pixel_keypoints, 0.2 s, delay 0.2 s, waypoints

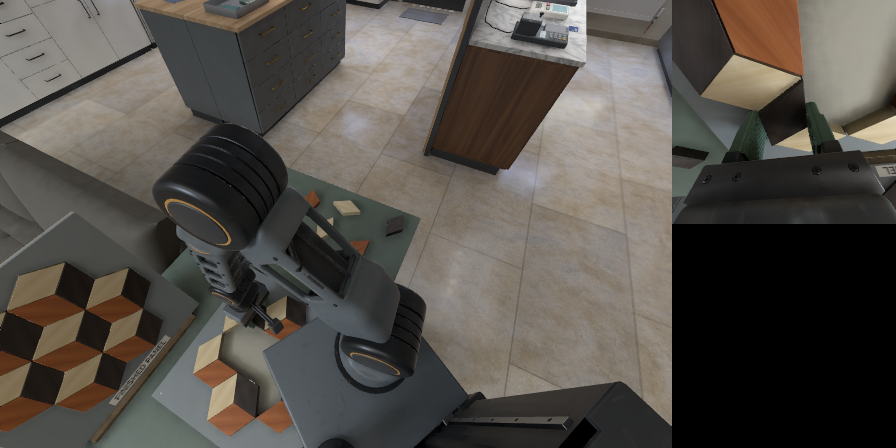R -209 226 718, 0 57 82, -46 73 -51, 51. Base. Camera 1600, 0 -57 -82

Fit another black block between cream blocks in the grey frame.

R406604501429607507408653495 B501500500
